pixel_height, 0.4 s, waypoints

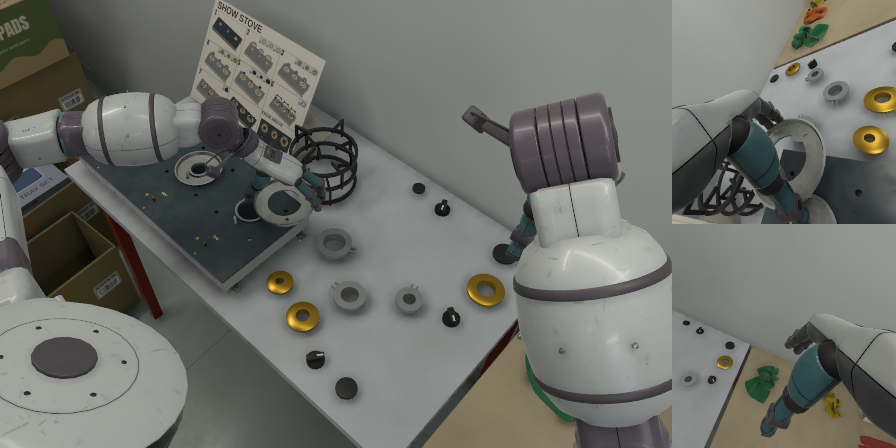R 286 601 486, 0 100 0, 77 0 63, 119, tips 21 -14 152, 30 130 154, 6 130 155. L -102 1041 897, 6 100 6, -99 5 11, 119, tips 21 26 146, 31 -131 152, 6 -130 154. Base. Camera 1183, 1 78 62, 100 -1 0

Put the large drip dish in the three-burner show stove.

R552220582t500500500i500500500 L265197141499555501499t499494502i500510503m500508501 B500500500
